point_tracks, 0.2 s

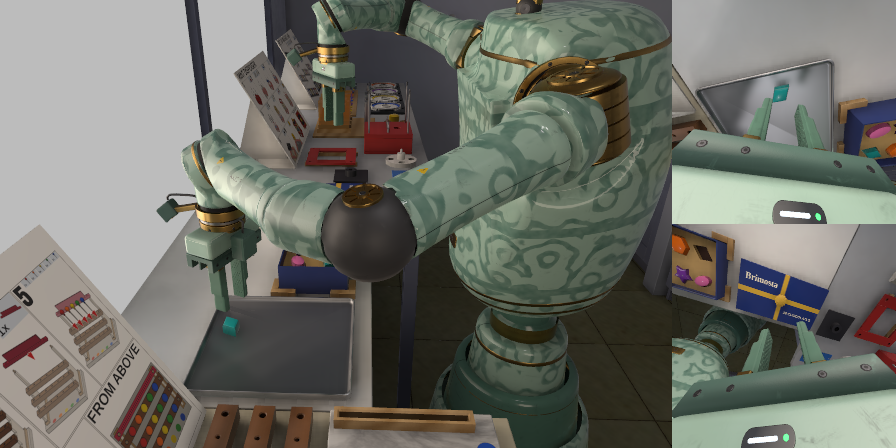R -5 -235 1168, 1 90 43, -47 -38 80, 36. L -157 107 798, 1 90 44, 48 -39 79, 32. Base. Camera 1367, -1 -90 -43
0: (332.1, 60.1, 1.117)
1: (338.6, 119.2, 1.146)
2: (326.9, 113.7, 1.191)
10: (222.0, 222.6, 0.745)
11: (241.1, 285.9, 0.818)
12: (219.1, 303.2, 0.777)
base: (0.000, 0.000, 0.000)

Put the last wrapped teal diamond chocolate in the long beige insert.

10: (220.0, 236.4, 0.748)
11: (238.8, 298.1, 0.821)
12: (217.7, 316.3, 0.779)
